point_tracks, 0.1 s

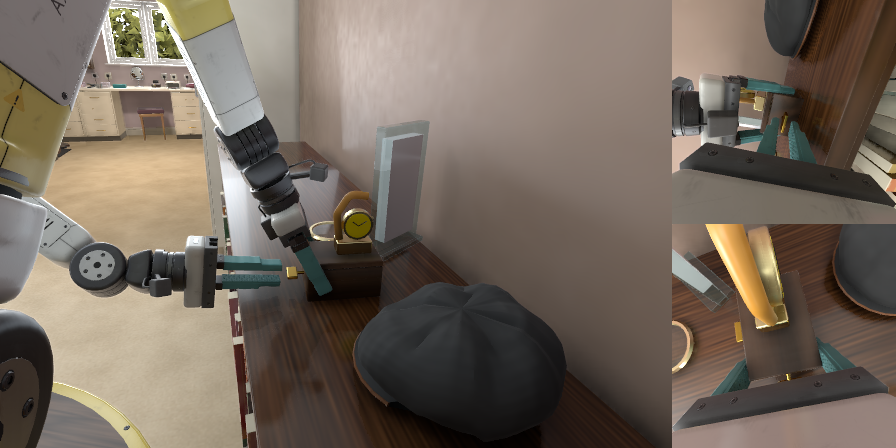R -31 85 690, 39 81 43, 18 39 -90, 90. L -108 85 671, 95 5 31, -17 92 36, 19. Camera 384, 3 -92 -39
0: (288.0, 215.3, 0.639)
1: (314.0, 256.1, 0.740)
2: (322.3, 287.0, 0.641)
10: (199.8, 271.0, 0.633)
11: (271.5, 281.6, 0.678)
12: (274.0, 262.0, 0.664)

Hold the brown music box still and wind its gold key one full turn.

0: (288.0, 215.0, 0.639)
1: (314.3, 257.1, 0.736)
2: (321.9, 285.0, 0.645)
10: (203.8, 271.2, 0.635)
11: (275.1, 281.8, 0.680)
12: (277.6, 262.2, 0.666)
